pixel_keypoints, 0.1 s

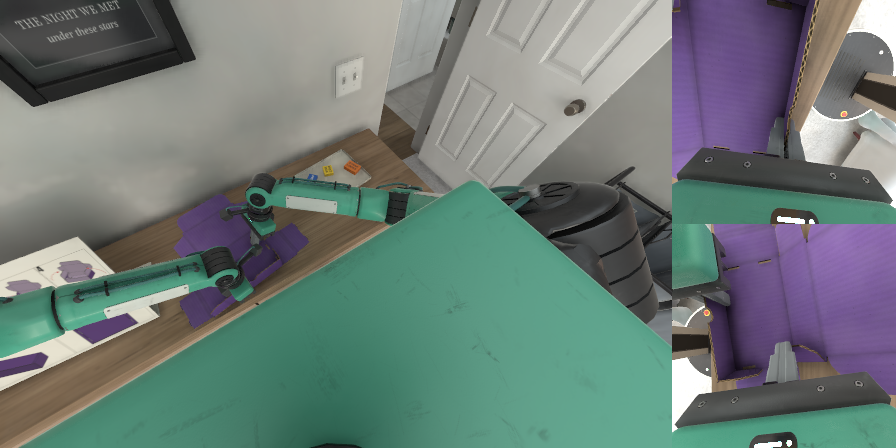R -257 54 779, -32 68 67, -66 -66 36, 0. L -270 200 749, 0 50 87, 66 65 -37, 3. Base. Camera 767, 0 -49 -87

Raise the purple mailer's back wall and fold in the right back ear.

R439470493433520477425508484 L398580510413601511411595507 B500500500
